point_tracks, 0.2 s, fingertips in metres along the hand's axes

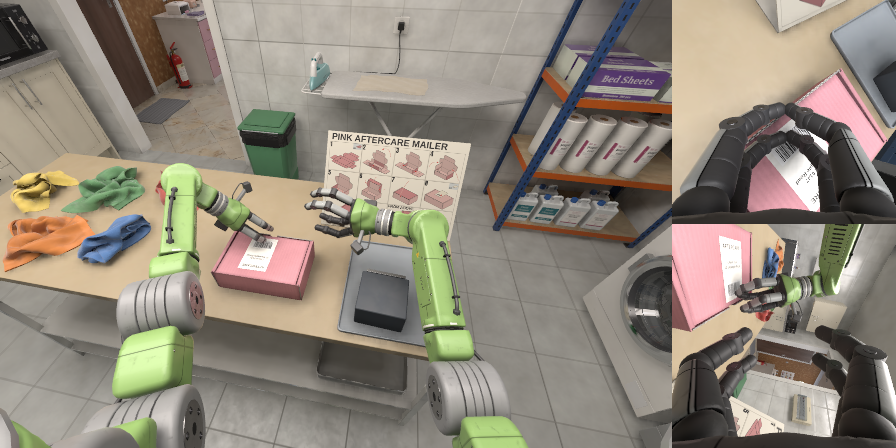R -44 -29 691, -93 -16 33, -19 -56 -81, 69, tips 18 -43 146, 18 43 147, -18 42 147, -18 -42 146. L -205 24 816, 55 45 70, 62 34 -70, 0, tips 18 7 146, 18 -6 146, -18 -3 144, -18 9 146. Base. Head 0 46. Camera 1518, 0 -69 -72
0: (364.7, 218.4, 0.652)
1: (321.2, 221.3, 0.727)
2: (312.3, 199.4, 0.655)
3 thumb: (0.018, -0.043, 0.146)
4 index: (0.018, 0.043, 0.147)
5 middle: (-0.018, 0.042, 0.147)
6 ring: (-0.018, -0.042, 0.146)
10: (229.5, 211.2, 0.731)
11: (265.0, 232.6, 0.809)
12: (261.9, 230.1, 0.823)
13 thumb: (0.018, 0.007, 0.146)
14 index: (0.018, -0.006, 0.146)
15 middle: (-0.018, -0.003, 0.144)
16 ring: (-0.018, 0.009, 0.146)
base: (0.000, 0.000, 0.000)
head: (0.008, 0.807)

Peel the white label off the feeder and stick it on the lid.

0: (364.5, 218.5, 0.654)
1: (321.0, 221.2, 0.729)
2: (312.3, 199.3, 0.657)
5 middle: (-0.018, 0.043, 0.147)
6 ring: (-0.018, -0.043, 0.146)
10: (234.7, 214.9, 0.731)
11: (269.7, 235.7, 0.809)
12: (266.5, 233.1, 0.823)
13 thumb: (0.018, 0.004, 0.145)
14 index: (0.018, -0.003, 0.145)
16 ring: (-0.018, 0.003, 0.144)
